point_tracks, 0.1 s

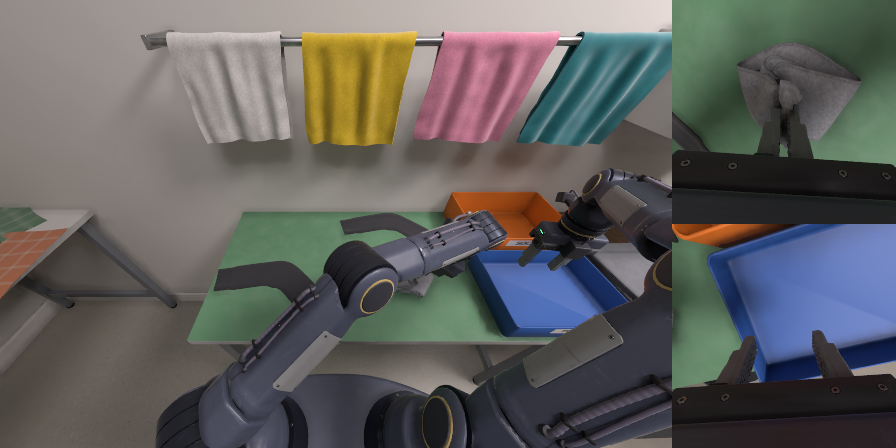R 509 98 563, 0 71 71, 98 12 -12, 60. L 231 140 646, -36 56 74, 87 49 6, 7. Base. Head 0 45. Camera 622, 0 -71 -71
0: (573.7, 229.4, 0.477)
1: (520.3, 259.8, 0.567)
2: (555.0, 264.5, 0.558)
10: (445.7, 252.2, 0.556)
11: (419.3, 273.8, 0.646)
12: (411.3, 269.3, 0.645)
base: (0.000, 0.000, 0.000)
head: (0.001, 0.786)

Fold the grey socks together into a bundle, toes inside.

0: (574.8, 229.5, 0.478)
1: (521.3, 260.0, 0.568)
2: (556.0, 264.6, 0.558)
10: (449.9, 257.6, 0.562)
11: (422.1, 277.3, 0.653)
12: (414.6, 272.7, 0.652)
